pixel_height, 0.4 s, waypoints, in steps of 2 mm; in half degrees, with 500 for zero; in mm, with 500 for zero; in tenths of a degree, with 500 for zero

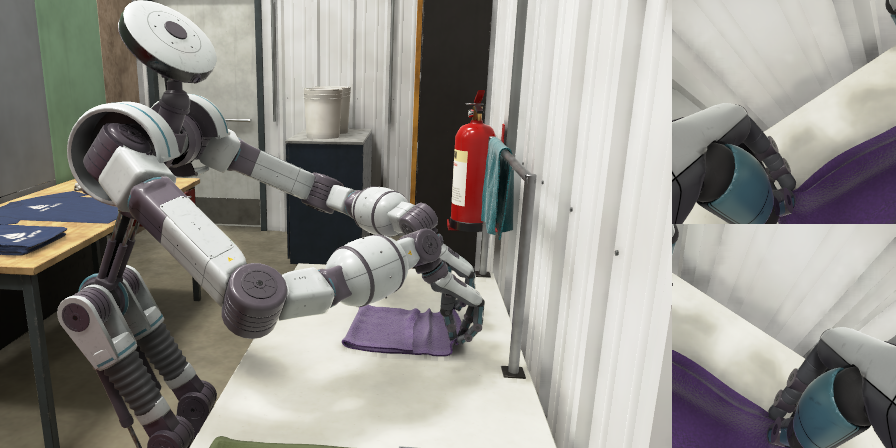R 309 651 1373, -3 100 1, 99 3 -13, 0, tips 23 44 154, 31 65 156, 5 62 154. L 333 652 1575, -4 100 1, -99 -4 13, 0, tips 22 -54 150, 30 -72 154, 6 -69 152. Base. Camera 1502, 0 26 97, 100 0 0

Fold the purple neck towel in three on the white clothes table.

R449316447499500494500t502539482i498473487m501489494 L445287447499500494500t503477489i499521492m500507497 B500500500
